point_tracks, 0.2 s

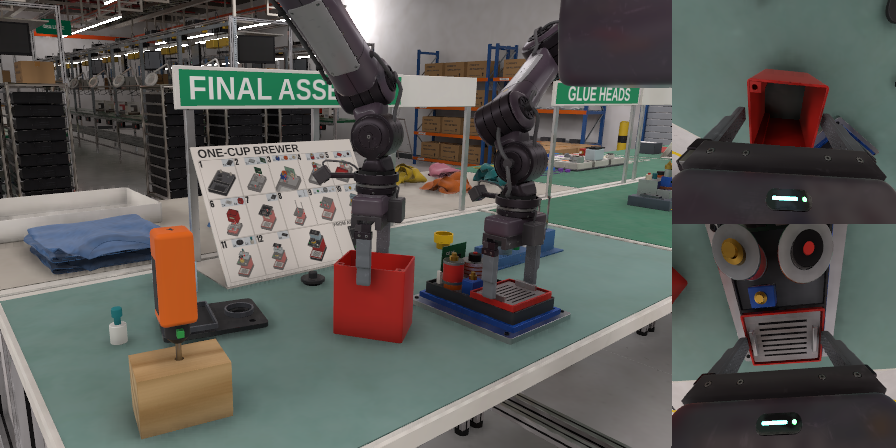R 297 102 931, -1 97 23, 79 -13 60, 105. L 60 67 879, -1 97 23, 31 -22 93, 110. Base. Camera 374, 1 -97 -23
0: (515.3, 213.9, 0.904)
1: (486.5, 290.4, 0.894)
2: (530.6, 275.8, 0.969)
10: (374.8, 191.4, 0.852)
11: (381.9, 254.1, 0.939)
12: (361.8, 277.4, 0.819)
base: (0.000, 0.000, 0.000)

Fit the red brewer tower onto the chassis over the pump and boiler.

0: (515.4, 213.9, 0.904)
1: (486.7, 290.4, 0.894)
2: (530.8, 275.8, 0.969)
10: (375.0, 191.4, 0.852)
11: (380.3, 256.0, 0.928)
12: (363.9, 274.9, 0.830)
